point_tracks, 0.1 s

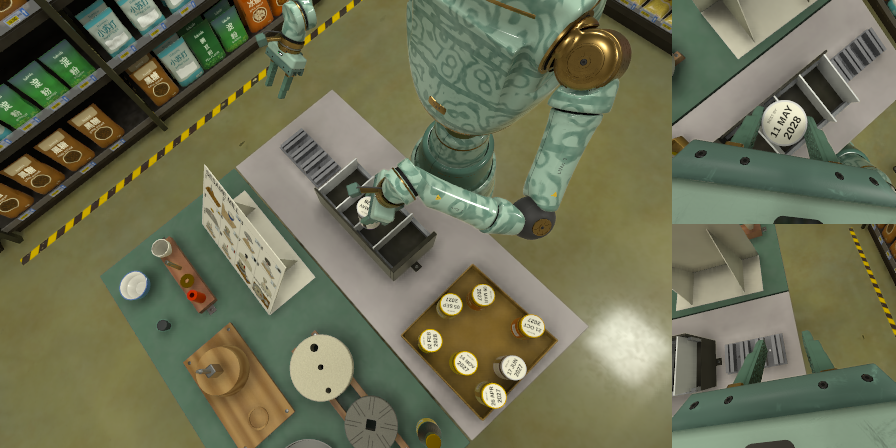R -171 -385 1174, -38 66 65, -64 -69 33, 50. L 79 -38 1009, -29 22 93, 20 -94 28, 55. Base. Camera 1173, -13 -32 -94
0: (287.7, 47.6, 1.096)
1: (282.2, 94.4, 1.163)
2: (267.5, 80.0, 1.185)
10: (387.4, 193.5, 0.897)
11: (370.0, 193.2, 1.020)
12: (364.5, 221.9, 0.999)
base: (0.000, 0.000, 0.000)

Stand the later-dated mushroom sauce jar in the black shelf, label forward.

0: (287.9, 47.5, 1.096)
1: (282.3, 94.3, 1.162)
2: (267.6, 79.9, 1.185)
10: (370.6, 180.6, 0.912)
11: (357.4, 180.9, 1.034)
12: (348.7, 205.2, 1.017)
